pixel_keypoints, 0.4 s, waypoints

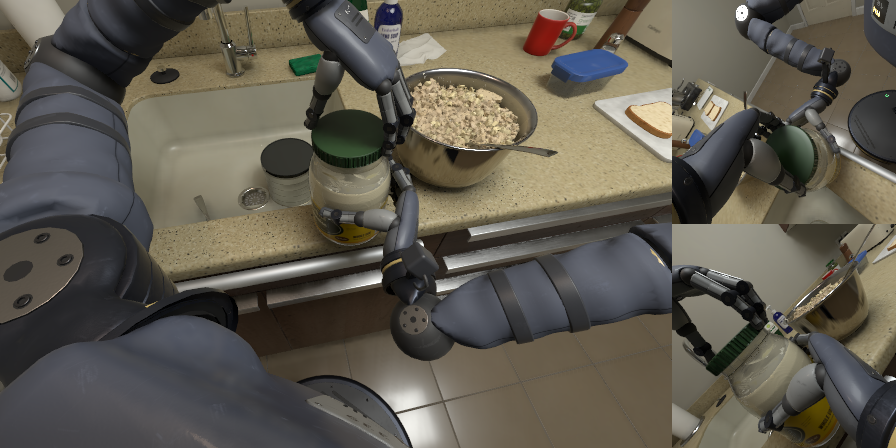R 32 -61 452, -70 -52 49, 69 -65 31, 96, tips 16 -21 119, 22 110 122, 5 109 124, -12 106 122, -28 104 102. L 20 -116 375, -7 55 84, -94 -33 14, 91, tips 14 9 124, 21 -96 125, 4 -97 125, -13 -94 121, -28 -92 108. Camera 1346, 0 -57 -82

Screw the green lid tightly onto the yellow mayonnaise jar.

R582499505491474504542406506t497515504i499482505m500492501r500489502l500500500 L525213512479348512548383508t501465503i498521501m501511500r501505500
